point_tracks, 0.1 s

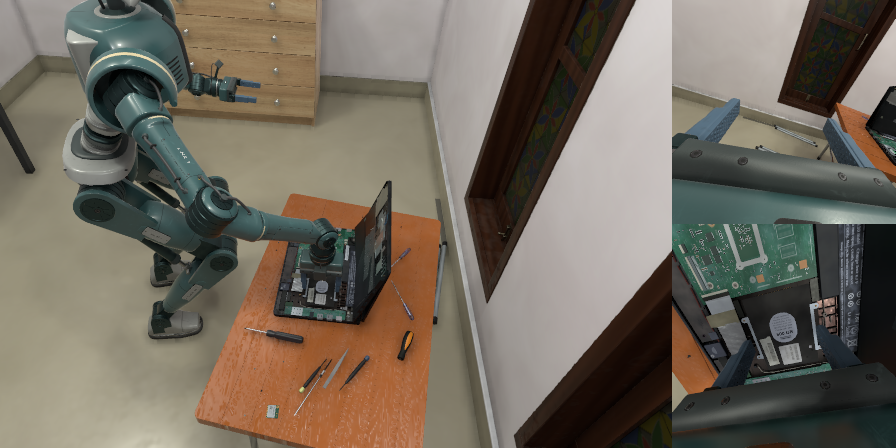R -42 170 1285, -5 70 71, 100 9 -3, 81. L -295 -481 1690, 99 10 9, 0 66 -75, 110. Base. Camera 1069, 5 -70 -71
0: (321.0, 256.1, 1.200)
1: (301.9, 282.5, 1.287)
2: (338.0, 286.1, 1.284)
10: (221.0, 87.1, 1.679)
11: (251.9, 99.4, 1.641)
12: (256.5, 83.7, 1.739)
base: (0.000, 0.000, 0.000)

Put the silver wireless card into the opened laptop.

0: (321.1, 249.3, 1.179)
1: (301.8, 276.3, 1.267)
2: (338.4, 280.7, 1.262)
